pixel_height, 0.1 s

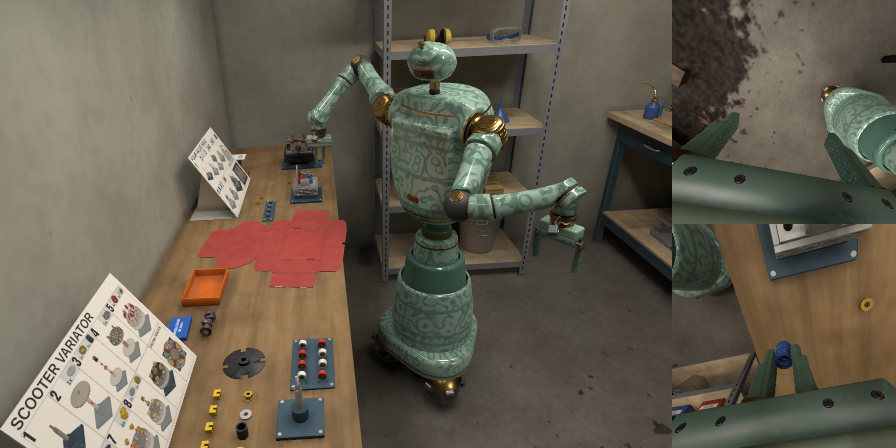R -104 737 2068, -1 100 0, -100 -1 -5, 19. L 609 749 1176, 0 100 0, -61 0 79, 110. Base. Camera 832, -2 46 89, 100 4 0

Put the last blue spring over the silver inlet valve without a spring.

R316157129499500500481 L554259083 B500500500
